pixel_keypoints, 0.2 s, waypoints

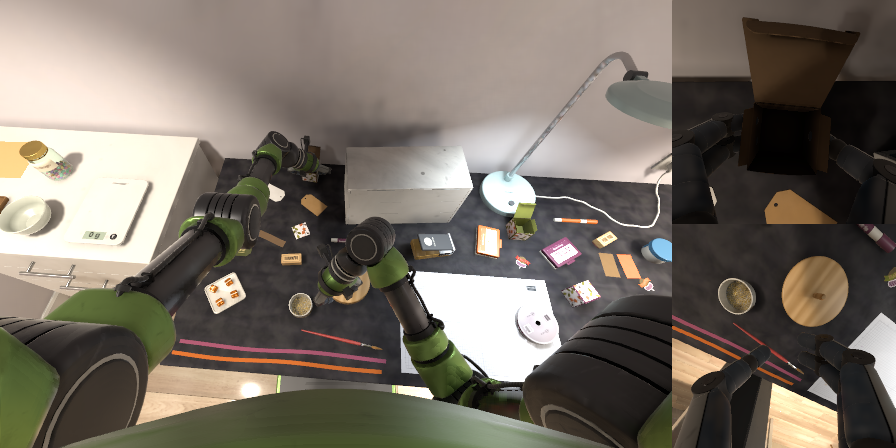R 4 168 728, 0 47 88, 84 -47 25, 29, tips 0 -23 145, 12 22 147, -12 22 147. L -87 -183 1054, 8 6 99, 98 15 -9, 50, tips 0 33 132, 12 -33 134, -12 -34 134. Base. Head 0 62. Camera 874, 0 -47 -88

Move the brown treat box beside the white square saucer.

R501579500493609501508595499t500500500i500500500m500500500 L466396422481413432465409430t500497499i500503499m500503499 B500500500
